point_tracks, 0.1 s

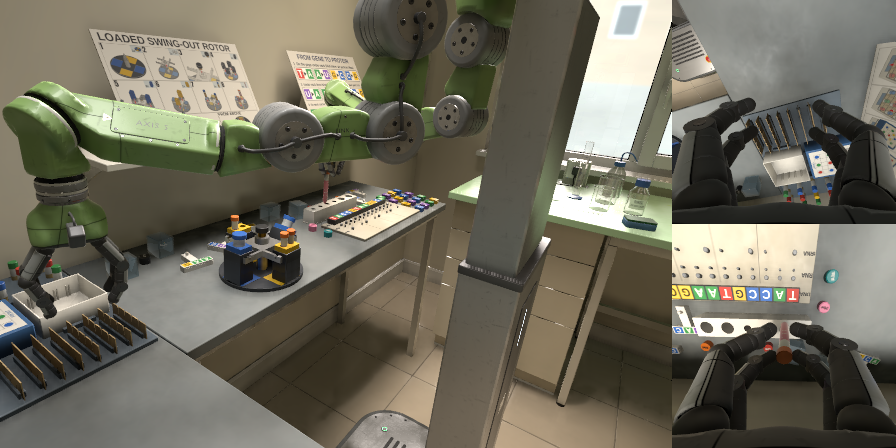R -16 -182 1430, -7 93 36, -54 27 -80, 13, tips 19 -15 146, 18 14 147, -18 17 147, -18 -17 147. L -375 106 613, -6 93 35, -80 16 -58, 63, tips 18 39 146, 18 -40 146, -18 -40 147, -18 39 146. Base. Camera 527, 7 -93 -35
0: (332.9, 134.7, 1.387)
1: (333.1, 169.2, 1.444)
2: (327.8, 170.8, 1.417)
3: (0.019, -0.015, 0.146)
4: (0.018, 0.014, 0.147)
5: (-0.018, 0.017, 0.147)
6: (-0.018, -0.017, 0.147)
10: (66.6, 218.1, 0.571)
11: (45.8, 302.4, 0.589)
12: (111.1, 287.8, 0.637)
13: (0.018, 0.039, 0.146)
14: (0.018, -0.040, 0.146)
15: (-0.018, -0.040, 0.147)
16: (-0.018, 0.039, 0.146)
base: (0.000, 0.000, 0.000)

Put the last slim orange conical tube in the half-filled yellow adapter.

0: (331.8, 132.9, 1.348)
1: (331.8, 168.3, 1.405)
2: (327.1, 170.1, 1.376)
4: (0.018, 0.015, 0.147)
5: (-0.018, 0.010, 0.145)
6: (-0.018, -0.009, 0.144)
10: (66.8, 218.0, 0.571)
11: (45.9, 302.3, 0.589)
12: (111.4, 287.7, 0.637)
15: (-0.018, -0.039, 0.147)
16: (-0.018, 0.040, 0.146)
